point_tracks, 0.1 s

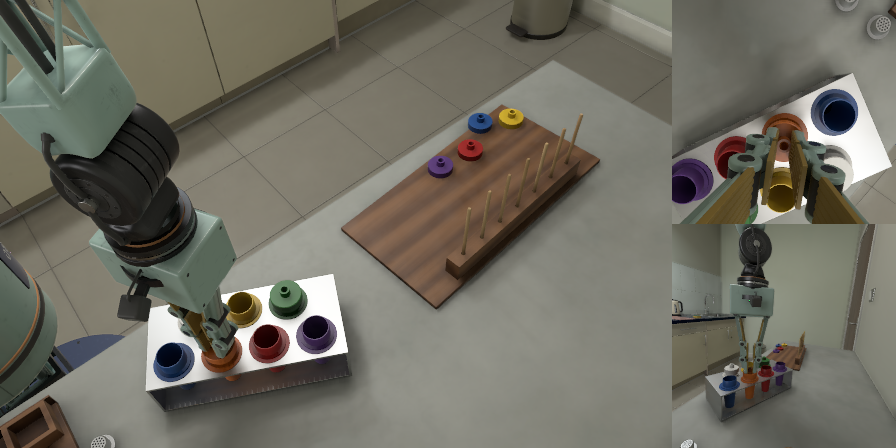R -165 152 792, 9 61 79, -91 -28 32, 14. Base. Camera 1633, -9 -61 -79
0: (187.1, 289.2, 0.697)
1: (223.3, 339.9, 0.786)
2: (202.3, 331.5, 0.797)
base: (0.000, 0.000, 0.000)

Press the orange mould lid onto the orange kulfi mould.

0: (187.0, 289.5, 0.698)
1: (221.9, 339.5, 0.788)
2: (203.8, 332.2, 0.797)
